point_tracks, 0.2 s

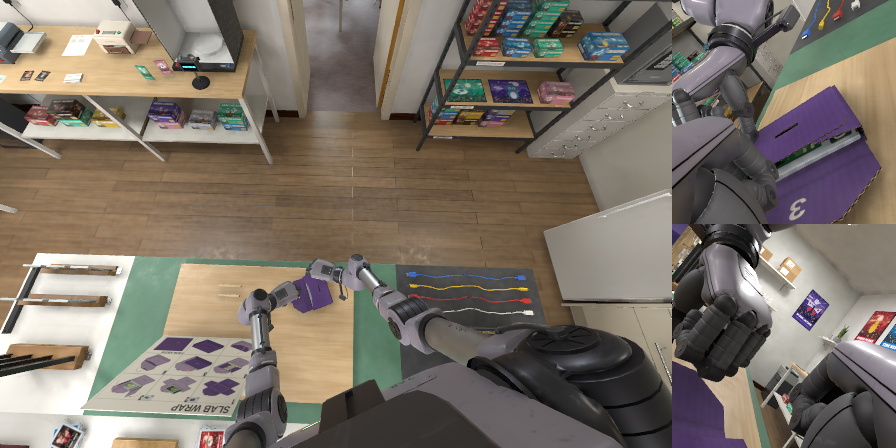R -117 209 957, -57 13 81, -78 -38 -49, 6, tips 15 20 108, 22 42 64, 5 40 64, -11 38 59, -27 36 54. L -173 304 948, 10 27 96, -84 54 -6, 11, tips 16 -17 109, 22 -41 64, 5 -44 75, -11 -40 66, -27 -38 60. Base. Camera 1026, 0 -33 -94
0: (322.4, 273.2, 0.860)
1: (310.2, 272.7, 0.964)
2: (305.1, 271.1, 0.951)
3: (0.015, 0.020, 0.108)
4: (0.022, 0.042, 0.064)
5: (0.005, 0.040, 0.064)
6: (-0.011, 0.038, 0.059)
7: (-0.027, 0.036, 0.054)
10: (285.3, 295.9, 0.833)
11: (291.0, 296.8, 0.947)
12: (297.3, 292.8, 0.949)
13: (0.016, -0.017, 0.109)
14: (0.022, -0.041, 0.064)
15: (0.005, -0.044, 0.075)
16: (-0.011, -0.040, 0.066)
17: (-0.027, -0.038, 0.060)
base: (0.000, 0.000, 0.000)

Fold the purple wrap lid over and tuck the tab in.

0: (323.0, 273.9, 0.861)
1: (310.5, 273.4, 0.964)
2: (305.0, 271.6, 0.950)
3: (0.015, 0.018, 0.108)
5: (0.005, 0.040, 0.063)
6: (-0.011, 0.037, 0.059)
7: (-0.027, 0.036, 0.055)
10: (284.5, 296.6, 0.842)
11: (289.4, 297.9, 0.955)
12: (295.4, 294.0, 0.958)
13: (0.016, -0.018, 0.108)
15: (0.005, -0.043, 0.074)
16: (-0.011, -0.039, 0.066)
